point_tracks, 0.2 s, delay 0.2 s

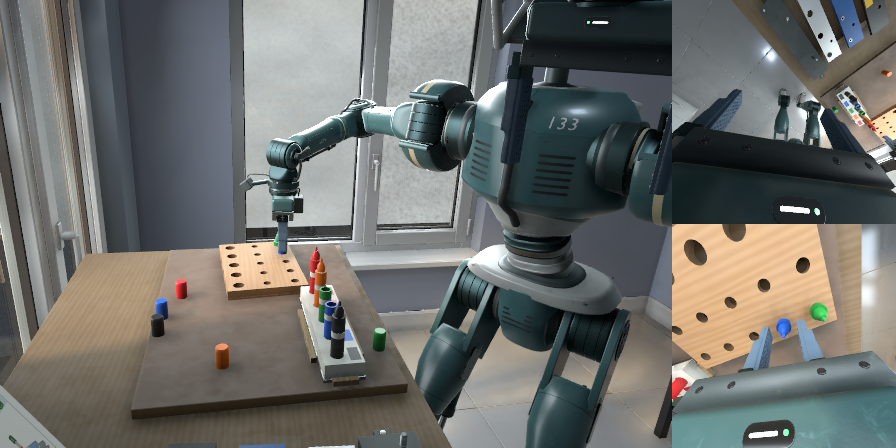R -124 43 1193, -5 94 34, -8 -34 94, 35. L 202 -51 425, -4 94 33, -71 -26 65, 110. Base. Camera 509, 4 -94 -34
0: (282.4, 191.9, 1.152)
1: (281.5, 246.1, 1.167)
2: (281.9, 237.1, 1.219)
10: (612.1, 4.0, 0.385)
11: (506.3, 148.1, 0.467)
12: (668.6, 177.9, 0.383)
base: (0.000, 0.000, 0.000)

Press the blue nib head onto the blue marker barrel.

0: (282.4, 197.2, 1.156)
1: (281.4, 251.2, 1.170)
2: (281.8, 242.1, 1.222)
10: (612.1, 4.2, 0.385)
11: (506.3, 148.2, 0.467)
12: (668.7, 178.0, 0.383)
